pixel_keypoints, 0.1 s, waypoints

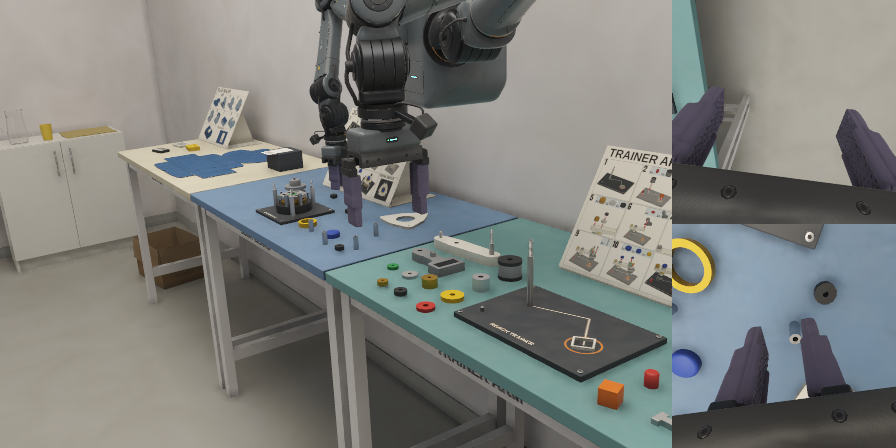R 9 -120 2048, 7 95 29, 53 -29 80, 30. L 75 -19 984, 7 95 29, -92 18 -35, 94. Base. Camera 601, -7 -95 -30

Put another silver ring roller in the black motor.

R511397497510458498518452498 L547357500515489500584470501 B500500500
